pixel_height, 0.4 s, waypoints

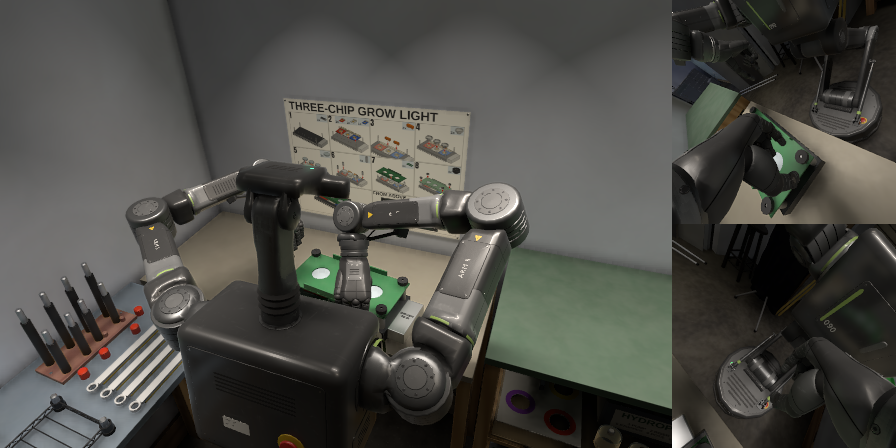R 6 722 735, 0 100 0, -8 0 -100, 20, tips 14 22 124, 15 71 125, 7 43 74, -10 40 66, -21 39 60. L -192 732 1007, 0 100 0, -56 0 83, 28, tips 15 -17 124, 15 -76 125, 7 -43 74, -10 -40 66, -21 -39 60. Base. Camera 896, -4 54 84, 100 7 0

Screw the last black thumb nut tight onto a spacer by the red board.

R362317173500500500499t500499500i500500500m500500499r500500500l500500500 L280242187500465500501t500501500i500500500m500500500l500500500 B500500500
